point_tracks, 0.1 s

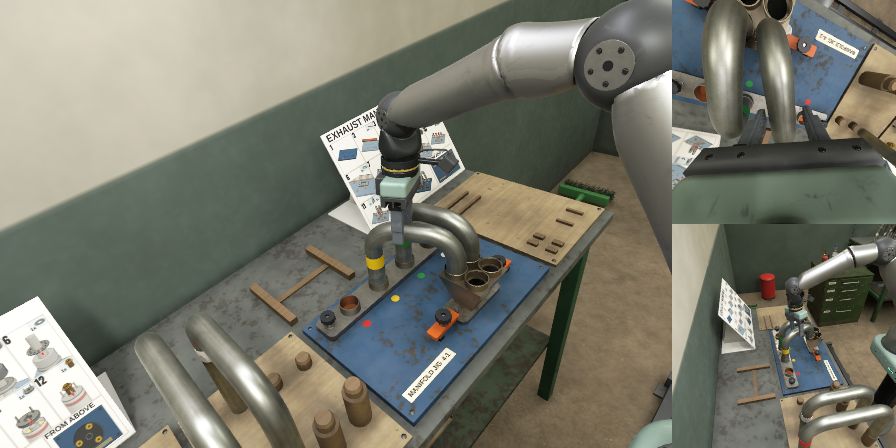R 129 12 798, 10 88 46, -39 46 -79, 52. Base. Camera 675, -16 -80 -58
0: (399.8, 171.2, 0.743)
1: (406.3, 220.7, 0.827)
2: (396.6, 238.4, 0.770)
base: (0.000, 0.000, 0.000)

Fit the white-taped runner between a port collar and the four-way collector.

0: (397.8, 157.8, 0.724)
1: (404.7, 209.8, 0.808)
2: (394.3, 227.1, 0.751)
